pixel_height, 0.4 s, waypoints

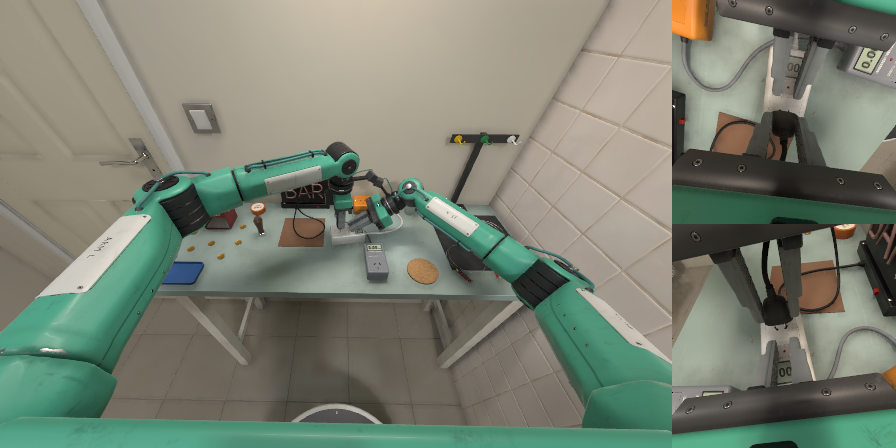R 54 507 527, -83 55 -10, -13 -1 99, 14. L 14 477 520, 0 100 1, 13 1 -99, 28. Camera 561, 0 69 73, 100 0 0

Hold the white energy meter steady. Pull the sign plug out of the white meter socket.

R351229036499500496501 L339217094499500500491
